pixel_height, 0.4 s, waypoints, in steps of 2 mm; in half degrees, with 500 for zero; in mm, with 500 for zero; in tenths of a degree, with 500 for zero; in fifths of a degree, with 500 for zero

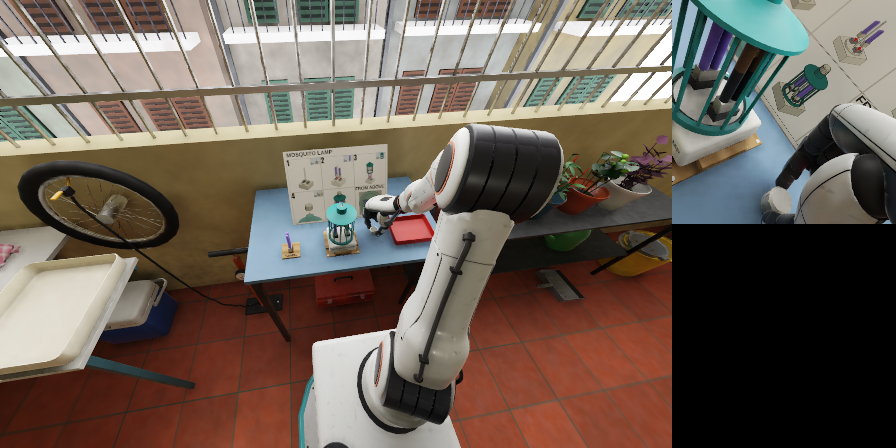R 155 703 590, 0 100 0, -61 0 79, 14, tips 21 42 176, 22 91 178, 9 63 92, -14 60 82, -30 59 74. Base. Head -9 49. Camera 1615, 0 75 66, 100 0 0

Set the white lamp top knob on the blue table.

R372229453501500500497t500501500i500499500m500500500r500500499l501500500 B500500500 E500500
